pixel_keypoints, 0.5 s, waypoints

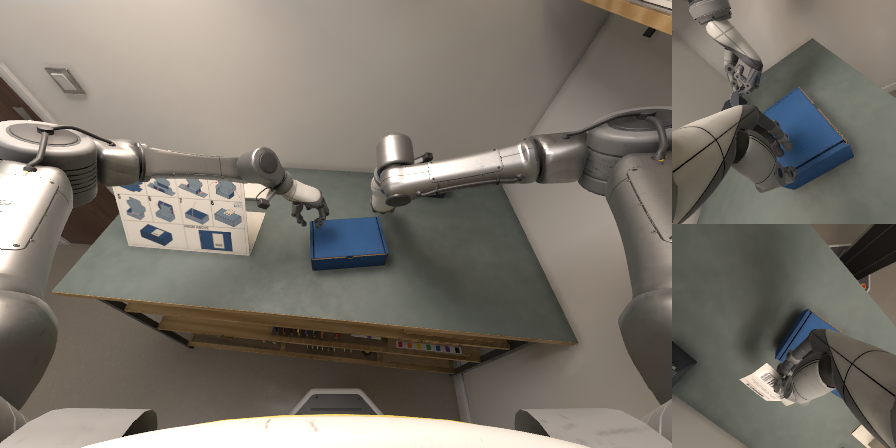R 137 -92 746, -2 -27 96, 2 96 27, 0, tips 18 45 134, 25 57 135, 7 57 135, -11 47 60. L -77 -5 747, -2 64 77, -99 8 -9, 23, tips 15 -31 134, 26 -71 135, 7 -70 135, -11 -43 71. Base. Head 0 50. Camera 703, 0 -63 -77

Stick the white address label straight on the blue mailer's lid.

R530512431522487442523498442t500514495i498492497m499494496r500500500 L484449531478493526494490529t500500500i500500500m500500500r500500500 B500500500
